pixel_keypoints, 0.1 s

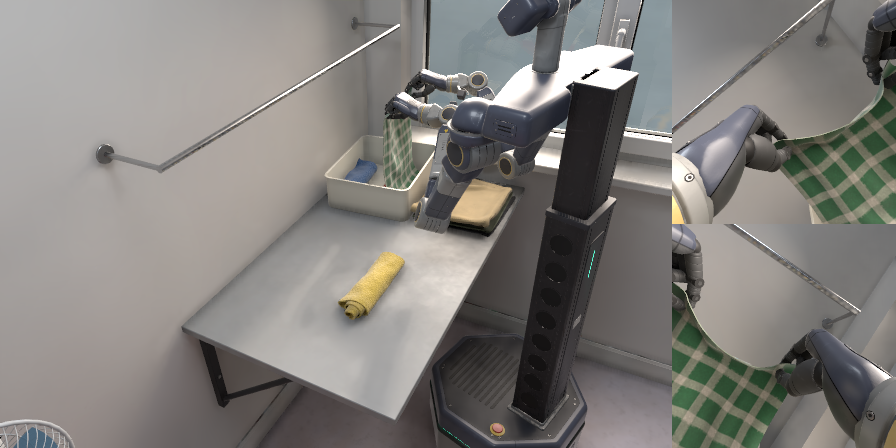R 254 -454 1884, -72 44 53, -65 -71 -29, 0, tips 16 42 122, 16 54 124, 7 45 62, -10 43 56, -22 42 51. L 171 -357 1747, -58 27 77, 53 84 11, 0, tips 14 -42 123, 17 -52 124, 6 -45 62, -10 -43 56, -22 -42 51. Base. Camera 1808, -7 -83 -56

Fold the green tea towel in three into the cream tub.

R593283509567316510564310510t500507497i501492497m500499501r500500500l500500500 L570318511547347511544339511t503490496i502510496m500500501r500500500l501500501 B500500500
